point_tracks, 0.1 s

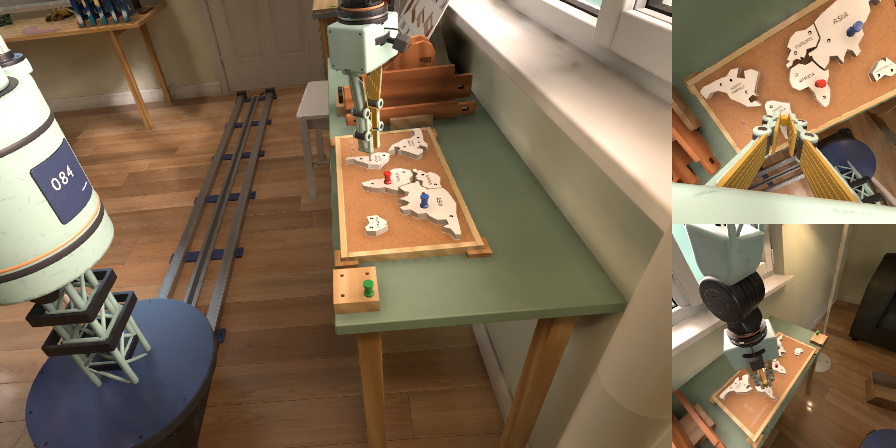R 70 -180 903, 9 78 62, -57 55 -61, 13. Camera 504, -10 -78 -62
0: (365.1, 83.5, 0.828)
1: (371.9, 135.4, 0.913)
2: (363.7, 142.1, 0.892)

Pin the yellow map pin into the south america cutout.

0: (365.6, 87.6, 0.833)
1: (370.9, 140.1, 0.913)
2: (366.0, 144.2, 0.901)
